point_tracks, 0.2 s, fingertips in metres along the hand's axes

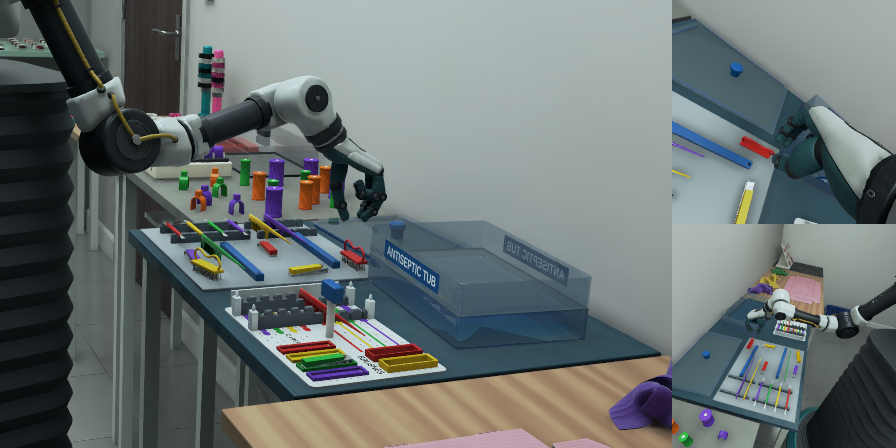R 31 -19 1896, -5 97 25, 93 -5 37, 18, tips 15 30 124, 24 63 125, 7 63 125, -10 41 66, -22 39 59. Base. Camera 542, 6 -97 -24
0: (357.1, 141.7, 1.866)
1: (343.1, 212.0, 1.889)
2: (363.6, 211.0, 1.903)
3 thumb: (0.015, 0.030, 0.124)
4 index: (0.024, 0.063, 0.125)
5 middle: (0.007, 0.063, 0.125)
6 ring: (-0.010, 0.041, 0.066)
7 little: (-0.022, 0.039, 0.059)
base: (0.000, 0.000, 0.000)

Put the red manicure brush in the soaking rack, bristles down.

0: (359.0, 155.0, 1.892)
1: (344.8, 224.3, 1.914)
2: (364.6, 223.1, 1.929)
5 middle: (0.007, 0.062, 0.125)
7 little: (-0.021, 0.039, 0.060)
